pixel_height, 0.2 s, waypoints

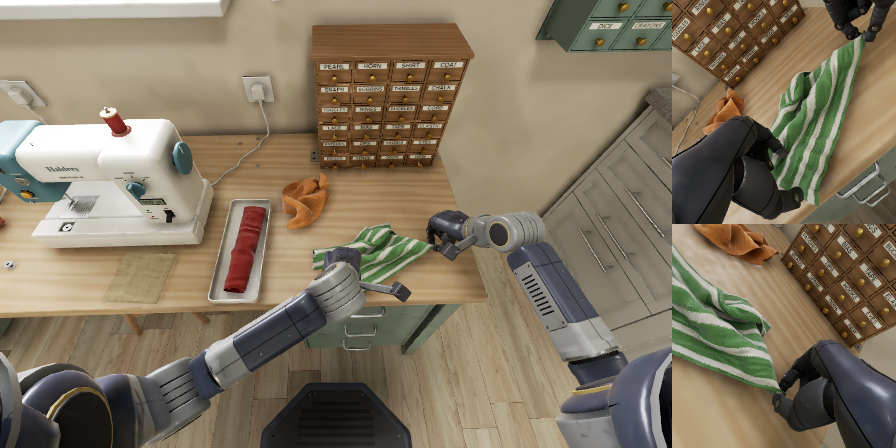R 245 635 377, 0 100 0, -43 0 91, 0, tips 16 41 122, 17 54 123, 7 45 63, -10 43 56, -22 42 51. L 30 630 281, 0 100 0, -12 0 -99, 25, tips 16 -19 125, 15 -75 126, 6 -43 74, -10 -41 66, -22 -39 59. Base. Head 0 55. Camera 904, 0 82 57, 100 0 0

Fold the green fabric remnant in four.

R434244269t501509496i501491496m500500500r500500500l500500500 L349281266500503500500t500500500i500500500m500500500r500500500l500500500 B500500500
